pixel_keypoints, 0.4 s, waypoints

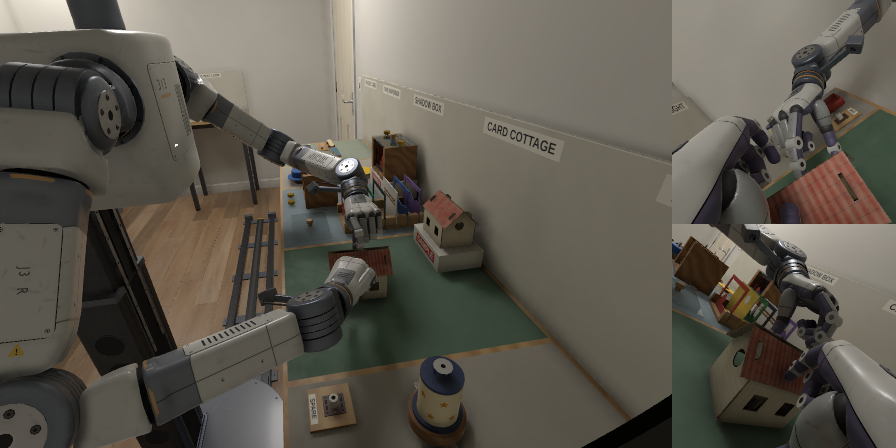R 35 133 692, 26 46 85, 28 -88 39, 50, tips 15 3 124, 15 91 125, 6 43 74, -10 40 66, -21 39 59. L 50 63 731, 10 99 -8, -6 9 99, 26, tips 16 -19 106, 16 -76 108, 6 -44 75, -10 -40 67, -21 -39 60. Base. Camera 504, -5 -88 -47

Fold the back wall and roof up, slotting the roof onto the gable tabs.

R501566502511617504520575500t500500500i500499501m500500500r500500500l500500500 L516466499520547503524546494t500501500i500500500m500500499r500500500l500500499
